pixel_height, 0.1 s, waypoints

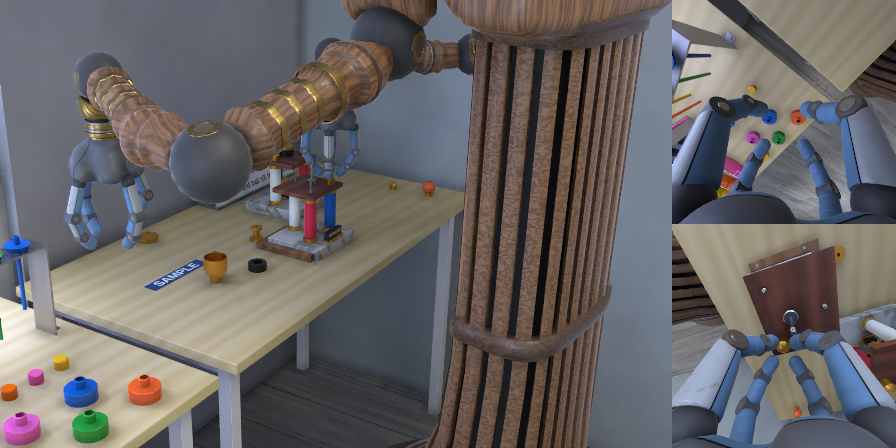R -4 683 2076, 0 100 1, 5 -1 100, 29, tips 0 -24 179, 24 0 179, 0 24 179, -24 0 179. L -391 606 1456, 0 100 0, 63 0 77, 69, tips 0 45 179, 44 0 179, 0 -44 179, -44 0 179. Base. Camera 874, 1 37 93, 100 -2 0

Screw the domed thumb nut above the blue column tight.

R329171183499490500499t500500500i500500500m500500500r500500500 L111231268501500501501t500501500i501500500m500499500r500500500 B499499500
